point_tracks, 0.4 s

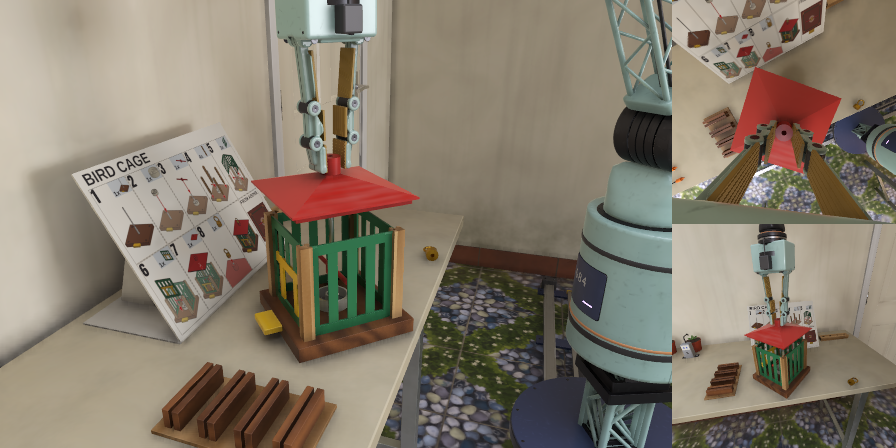R -9 -106 787, 2 93 36, 81 -23 54, 31. Base. Camera 475, -1 -93 -37
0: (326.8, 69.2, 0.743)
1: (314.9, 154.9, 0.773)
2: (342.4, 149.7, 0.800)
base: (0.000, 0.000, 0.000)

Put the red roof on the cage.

0: (327.5, 94.8, 0.756)
1: (324.0, 176.3, 0.795)
2: (334.8, 173.9, 0.805)
